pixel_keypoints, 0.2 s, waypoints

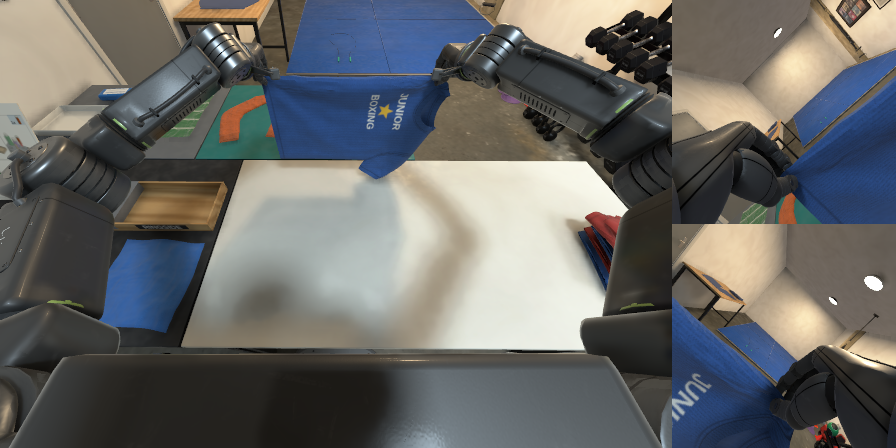R 257 -364 564, 0 8 100, 0 -100 8, 1, tips 14 35 103, 18 49 105, 3 48 105, -11 44 102, -23 45 92. L -180 -365 565, 0 8 100, 0 100 -8, 0, tips 13 -34 103, 17 -47 105, 4 -46 104, -11 -42 102, -23 -44 92. Base. Head 0 57. Camera 622, 0 -55 -84

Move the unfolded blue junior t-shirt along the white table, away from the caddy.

R626238505599304504599296503t501508497i500494498m500497499r500500500l500500500 L409238504428307503428291504t500493498i500506498m500501499r500499500l500500500 B500500500
